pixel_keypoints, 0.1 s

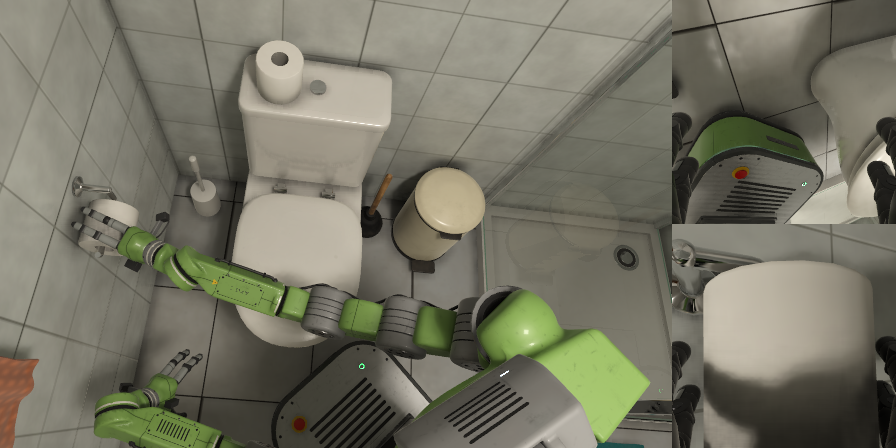R -526 16 1072, -86 -30 40, 28 37 88, 126, tips 18 -75 147, 18 74 147, -18 74 147, -18 -74 147. L -379 400 1163, 21 9 97, 25 -97 4, 126, tips 18 74 147, 18 -74 147, -18 -74 147, -18 74 147. Camera 1762, 12 -36 -93

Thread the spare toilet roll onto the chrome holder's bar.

R316539491t500500500i500500500m500501500r500500500 L320757500
